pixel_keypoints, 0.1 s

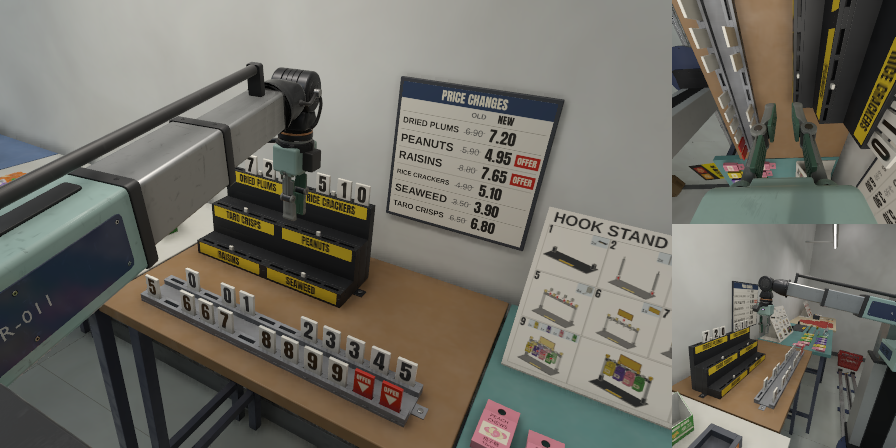R -80 -29 907, -5 88 46, 49 -38 78, 20. Base. Camera 612, 5 -88 -46

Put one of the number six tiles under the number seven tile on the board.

R428424477422519478435506479 B500500500
